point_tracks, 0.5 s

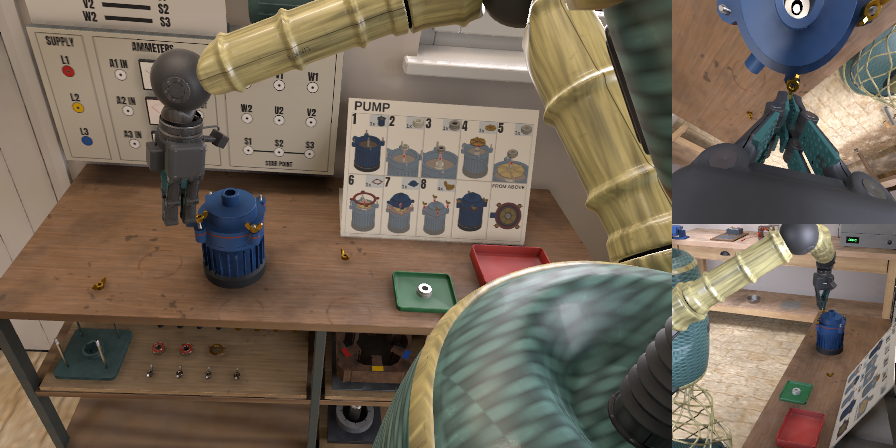R -266 -19 824, -20 81 55, 49 57 -66, 2. Base. Camera 693, 7 -78 -62
0: (179.8, 148.7, 0.758)
1: (176.4, 208.5, 0.832)
2: (180.1, 215.7, 0.817)
base: (0.000, 0.000, 0.000)

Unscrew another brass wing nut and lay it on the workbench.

0: (169.5, 141.5, 0.746)
1: (166.6, 204.7, 0.816)
2: (172.4, 210.5, 0.805)
